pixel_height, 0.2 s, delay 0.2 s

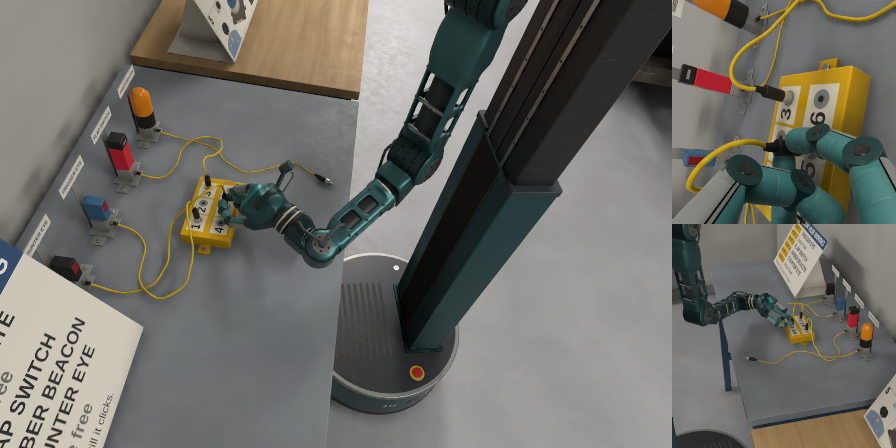R -129 791 633, -73 45 51, 34 89 -30, 19, tips 0 29 105, 9 5 150, -12 7 151. Base. Camera 856, 10 80 59, 99 -12 0

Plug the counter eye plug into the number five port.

R226198057500500499485i483490488m517490490 B500500500
